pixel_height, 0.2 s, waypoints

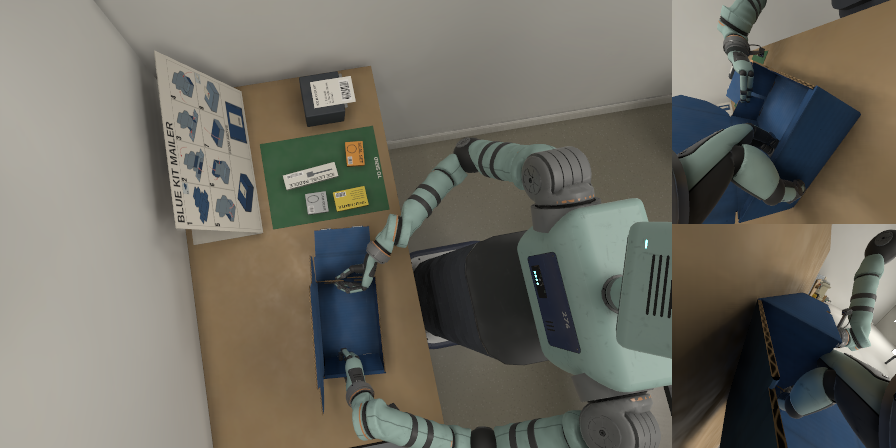R 29 1152 33, -92 36 -15, 15 -3 -99, 0, tips 14 33 104, 18 42 105, 4 43 105. L 46 1174 -188, -28 95 -12, 11 -9 -99, 32, tips 13 -19 104, 18 -62 105, 3 -65 105. Base. Camera 1209, 2 99 16, 100 -2 0

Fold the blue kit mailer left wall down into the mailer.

R338280054500500501500t507530483i497478488m500492495 L345368030496499505493t500496499i500504500m500503500 B500500500
